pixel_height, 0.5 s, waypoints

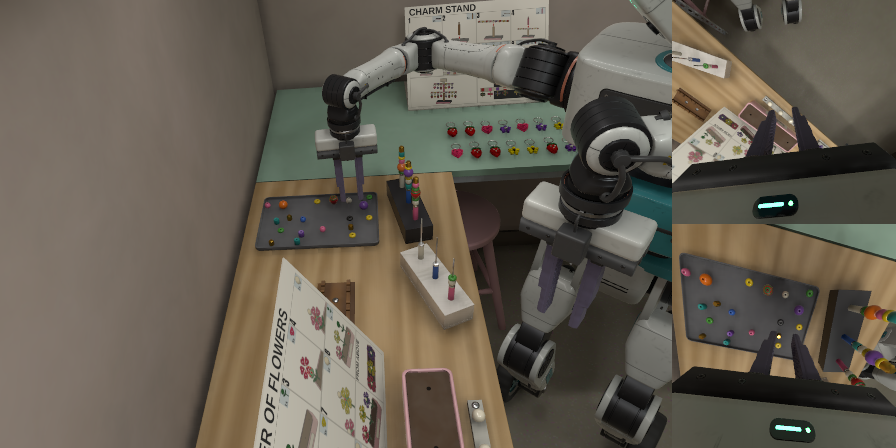R -33 773 986, 1 100 -1, 100 -1 4, 29. L 241 565 454, 0 100 0, 75 0 -66, 30. Base. Camera 864, -6 66 75, 100 9 0

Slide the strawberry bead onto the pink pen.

R331188048500509501500 L561307298 B500500500
